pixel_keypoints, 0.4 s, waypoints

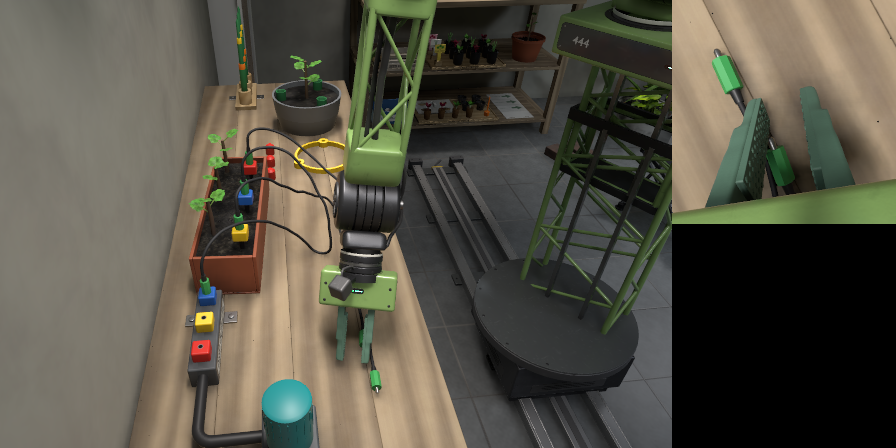R 25 207 782, -8 99 9, -99 -9 11, 26. Base. Camera 646, 0 -79 -61

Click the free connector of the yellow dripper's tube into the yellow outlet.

R535580510543698509513692509 B500500500
